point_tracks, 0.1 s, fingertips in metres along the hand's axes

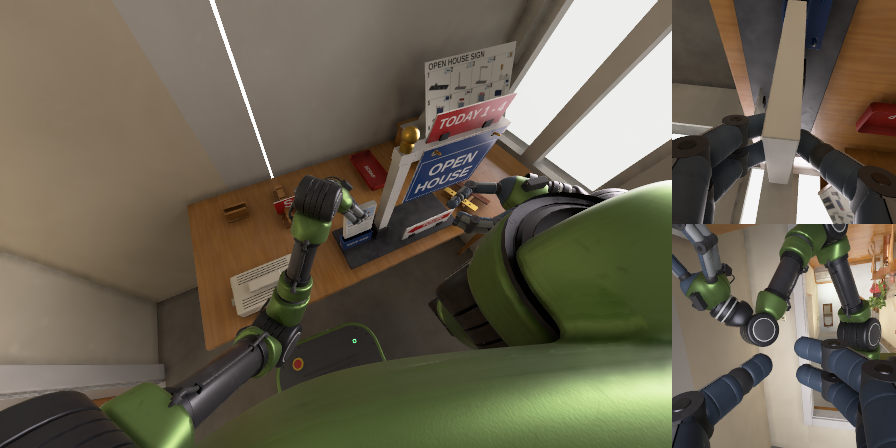R 231 -24 420, -97 22 6, 16 84 -53, 16, tips 0 -17 145, 12 16 146, -12 16 146. L 64 -38 636, 55 28 78, -37 -76 54, 11, tips 0 13 145, 12 -15 146, -12 -15 147. Base. Camera 1420, 0 -53 -85
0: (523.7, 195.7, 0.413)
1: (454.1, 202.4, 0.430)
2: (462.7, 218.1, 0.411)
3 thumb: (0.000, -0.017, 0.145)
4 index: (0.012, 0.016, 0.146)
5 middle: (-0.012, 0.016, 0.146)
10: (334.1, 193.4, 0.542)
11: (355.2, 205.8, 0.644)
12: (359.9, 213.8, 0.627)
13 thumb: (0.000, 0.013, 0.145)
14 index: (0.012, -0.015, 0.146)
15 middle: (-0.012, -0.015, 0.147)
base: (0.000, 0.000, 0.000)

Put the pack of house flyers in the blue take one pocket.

0: (523.7, 195.7, 0.413)
1: (454.1, 202.4, 0.430)
2: (462.8, 218.1, 0.411)
3 thumb: (0.000, -0.018, 0.145)
10: (334.1, 194.3, 0.543)
11: (355.8, 208.2, 0.643)
12: (358.8, 213.3, 0.632)
13 thumb: (0.000, -0.004, 0.137)
14 index: (0.012, 0.000, 0.140)
15 middle: (-0.012, 0.000, 0.140)
